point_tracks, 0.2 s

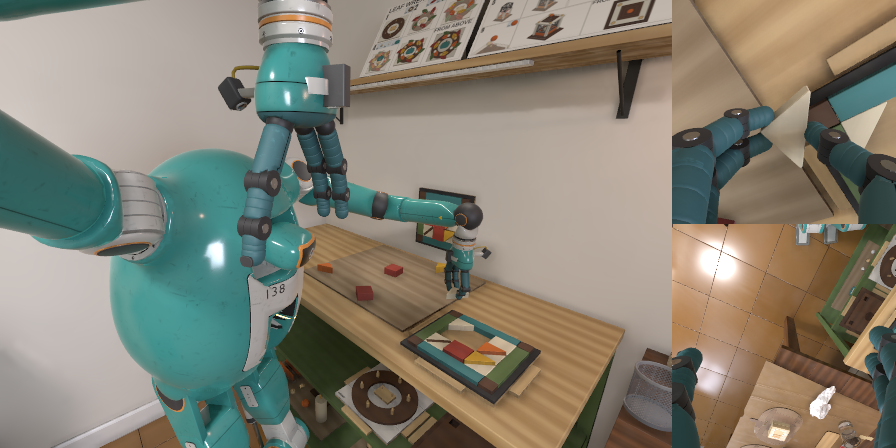R -33 -3 304, 0 96 29, 40 -26 88, 126, tips 0 -75 146, 12 74 147, -12 74 147. L 351 192 931, 2 91 42, 7 42 -90, 22, tips 0 24 145, 12 -16 146, -12 -16 146. Base. Camera 534, 0 -96 -28
0: (296.4, 84.0, 0.270)
1: (253.3, 244.6, 0.240)
2: (331.7, 204.0, 0.368)
3: (0.000, -0.075, 0.146)
4: (0.012, 0.074, 0.147)
5: (-0.012, 0.074, 0.147)
10: (460.6, 253.1, 0.881)
11: (457.7, 293.1, 0.912)
12: (451.8, 284.3, 0.951)
13: (0.000, 0.024, 0.145)
14: (0.012, -0.016, 0.146)
15: (-0.012, -0.016, 0.146)
base: (0.000, 0.000, 0.000)

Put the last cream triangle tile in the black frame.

0: (295.7, 83.4, 0.270)
1: (252.8, 244.0, 0.240)
2: (331.3, 203.5, 0.368)
10: (474.2, 264.6, 0.816)
11: (468.0, 303.0, 0.864)
12: (464.6, 295.9, 0.888)
13: (0.000, 0.015, 0.142)
14: (0.012, -0.010, 0.144)
15: (-0.012, -0.010, 0.144)
